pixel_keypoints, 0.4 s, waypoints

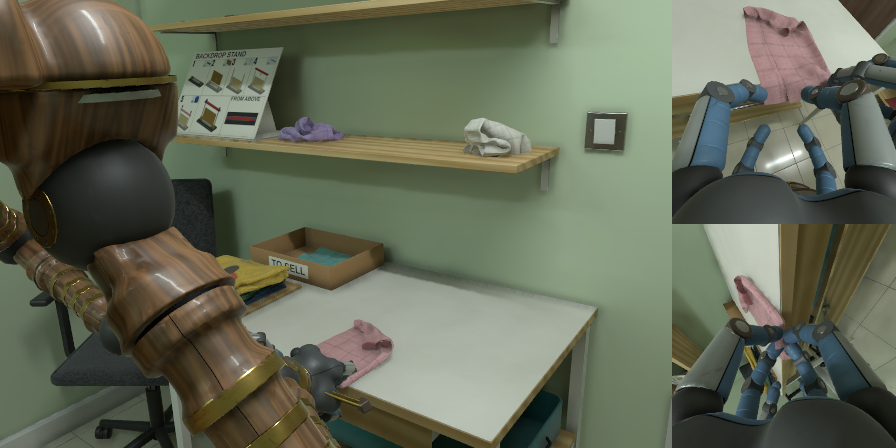R -14 306 1095, 28 26 92, -86 50 12, 7, tips 0 -15 175, 11 0 173, 1 12 173, -11 -1 173. L -145 290 1142, 81 35 46, 57 -67 -49, 72, tips 0 46 179, 45 0 179, 0 -46 179, -45 0 179. Base. Camera 617, -4 -96 -28

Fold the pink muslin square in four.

R472738500503729499482746501t500490504i514500506m499513506r486501506 L373681499438686500417721498t500499500i500500500m500501500r501500500 B500500500
